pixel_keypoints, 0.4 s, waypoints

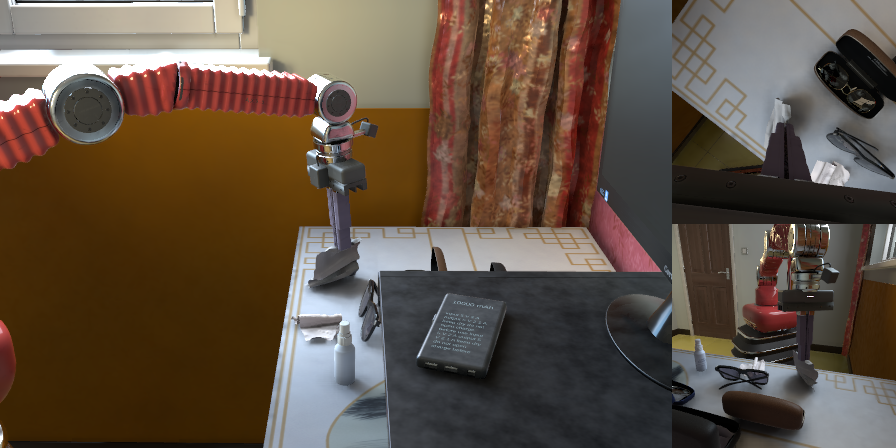R 12 32 1463, 9 90 43, 52 33 -79, 2. Camera 1441, -1 -92 -39

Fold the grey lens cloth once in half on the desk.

R515475481517561481522566483
